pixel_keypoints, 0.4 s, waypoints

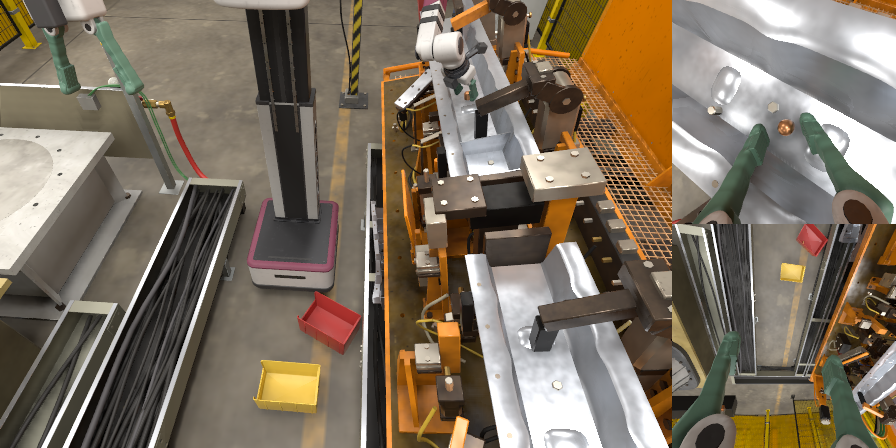R -352 -209 574, 7 79 61, 97 8 -22, 100. L 396 -403 1170, 49 27 83, 65 53 -55, 40. Camera 1620, 1 -65 -76

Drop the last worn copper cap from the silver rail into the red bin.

R225155500233292500300292500 L620268504631306514626302495
